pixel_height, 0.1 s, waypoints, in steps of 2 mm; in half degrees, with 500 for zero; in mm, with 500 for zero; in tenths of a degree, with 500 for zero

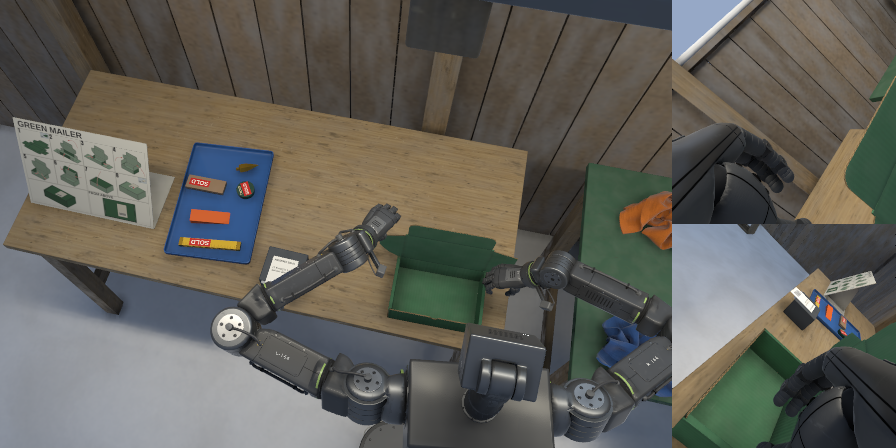R 383 1567 546, 0 100 0, -98 0 21, 31, tips 13 18 104, 18 61 105, 3 61 105, -10 62 102, -23 63 92. L 93 1405 657, 18 93 33, -59 37 -72, 31, tips 13 -18 104, 17 -61 105, 4 -61 105, -11 -62 102, -23 -63 91. Base. Camera 2594, -2 90 43, 100 2 0

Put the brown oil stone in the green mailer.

R499291514500501500501t500501500i500501500m500500500r500500500l500500500 L382260579468519522499t500499500r500500500l500499500 B500500500
